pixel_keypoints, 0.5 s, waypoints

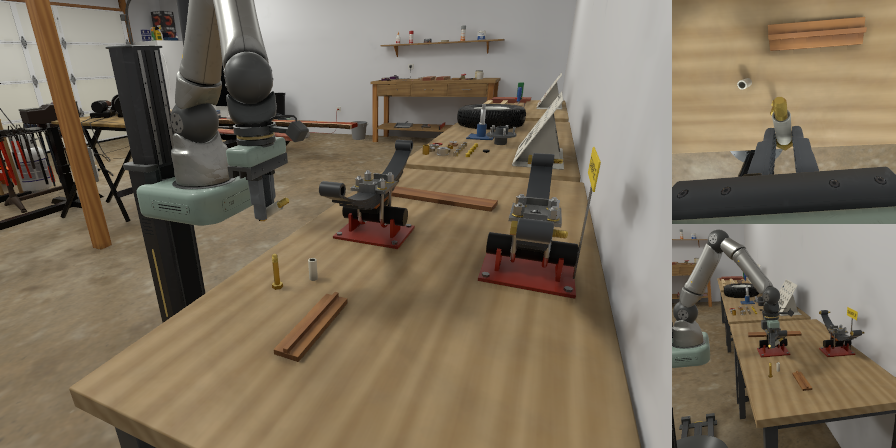R -127 -25 740, 5 92 38, -42 37 -83, 18. Base. Camera 1216, -3 -93 -37

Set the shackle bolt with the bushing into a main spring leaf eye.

R472342586452420591447423614 B500500500
